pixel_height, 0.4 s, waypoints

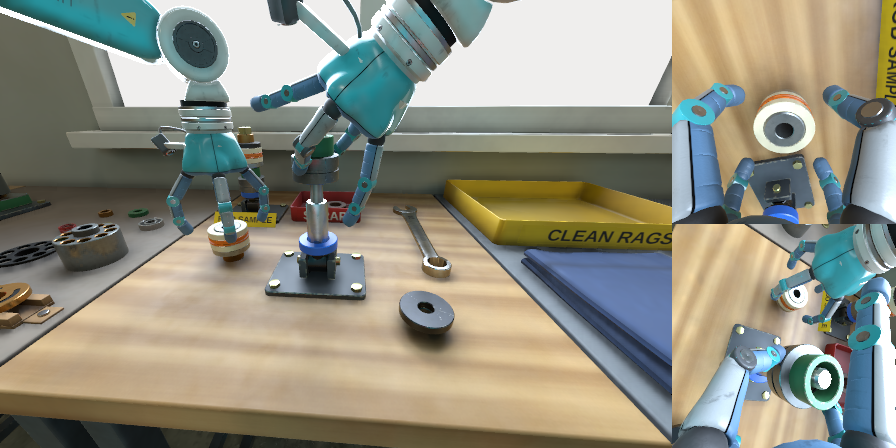R -32 49 268, -62 71 32, 46 0 89, 47, tips 0 -7 123, 83 0 119, 0 53 123, -76 0 122. L -167 146 340, -1 100 0, -46 0 89, 90, tips 0 51 123, 51 0 123, 0 -52 123, -51 0 123. Base. Camera 211, 0 41 91, 100 0 0

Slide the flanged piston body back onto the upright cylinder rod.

R307189133500500500485t500530475i502500499m500442475r500500500 L228232043500500500501t500500500i500500500m500500500r500500500 B500500500
